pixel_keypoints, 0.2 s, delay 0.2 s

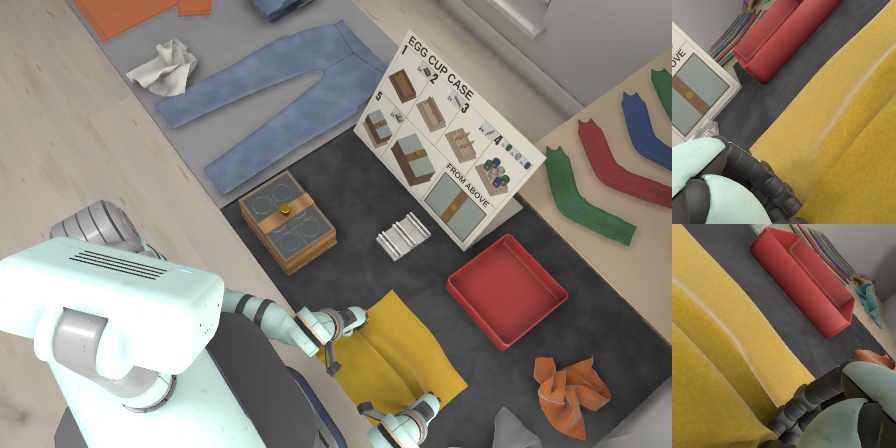R 172 379 1167, 4 41 91, 79 -57 22, 0, tips 14 37 102, 18 49 104, 4 49 104. L 38 226 1241, 4 41 91, -79 57 -23, 0, tips 14 -36 102, 17 -48 104, 4 -48 104. Base. Camera 1228, 0 -43 -90

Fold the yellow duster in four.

R593760477580780477591767479t501512495i499490496m500496499 L519622479515650480522642480t501489495i500507497m499503500
